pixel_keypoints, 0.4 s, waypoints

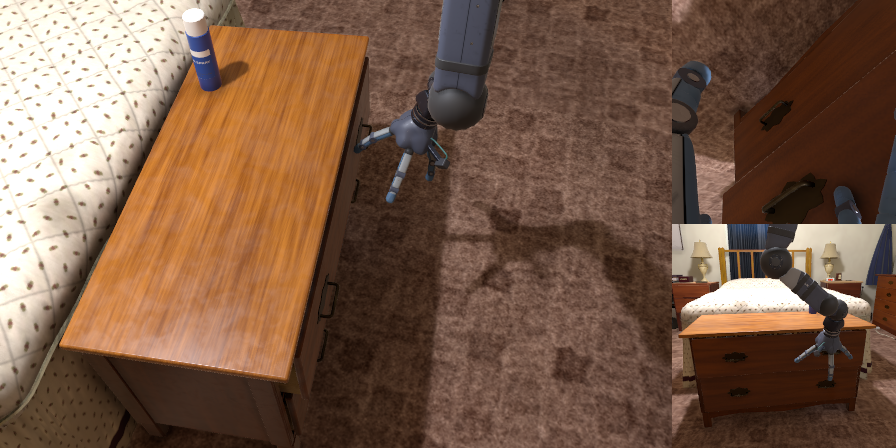R 130 -136 1459, -32 52 79, -93 -33 -16, 150, tips 0 -86 147, 115 0 129, -1 87 147, -114 0 129. Base. Camera 1158, -5 -60 -80

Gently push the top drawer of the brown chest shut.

R568354502579423502512385502t500501500i500500500m501522487r500500500 B500500500
